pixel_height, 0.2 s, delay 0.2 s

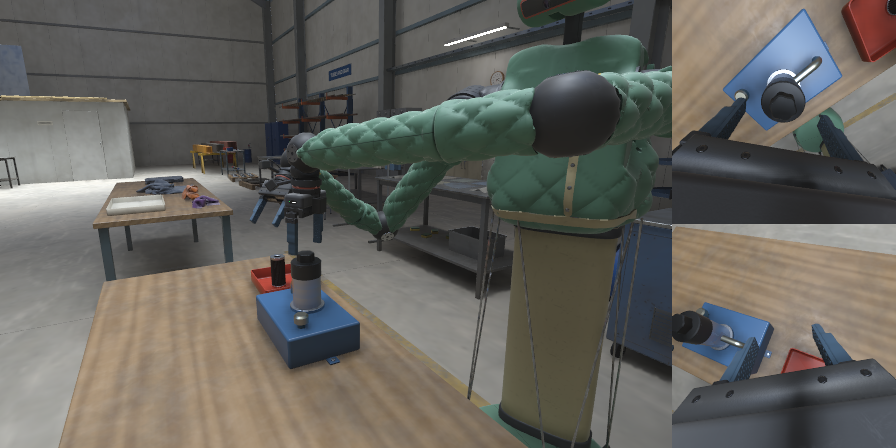R -204 233 1060, -38 74 -56, -83 0 56, 75. L -75 247 868, -4 100 1, 44 1 90, 100. Camera 476, 0 23 97, 100 2 0

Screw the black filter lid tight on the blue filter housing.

R264219243 L315233255508500516500
